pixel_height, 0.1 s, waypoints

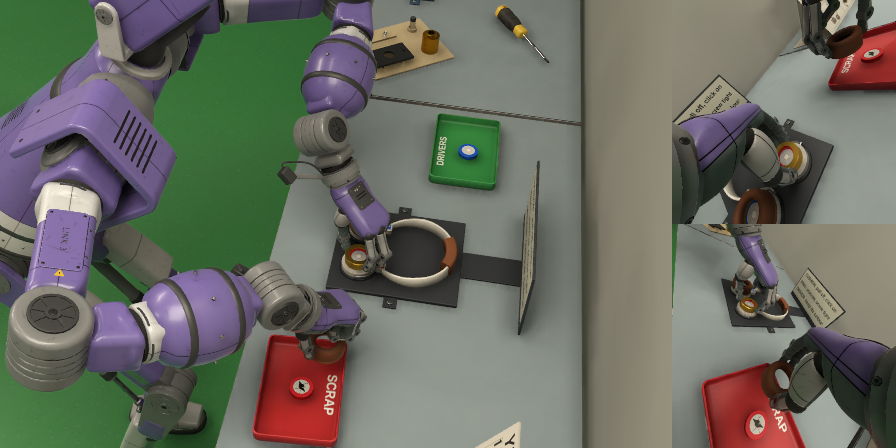R 21 1191 877, -1 100 0, 82 1 58, 48, tips 13 15 124, 24 78 125, 6 79 125, -10 43 56. L 75 1232 1089, 1 100 0, -73 0 69, 39, tips 14 -19 124, 23 -73 125, 6 -73 125, -10 -43 56. Base. Camera 1274, 2 73 68, 100 -3 0

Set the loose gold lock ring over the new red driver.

R325340083500500499486t506541487i498477495m500478494r500500500 L355253040500569501485t504465489i498519495m500516494r500501501 B500500500
